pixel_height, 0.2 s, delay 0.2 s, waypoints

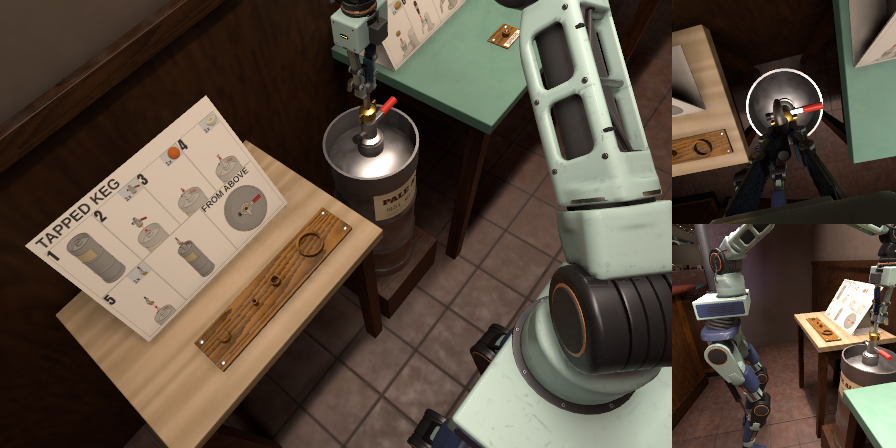R -25 695 729, -1 100 0, 61 1 79, 21. Base. Camera 894, -11 86 49, 99 12 0

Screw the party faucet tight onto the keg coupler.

R365083200500500500529 B500500500
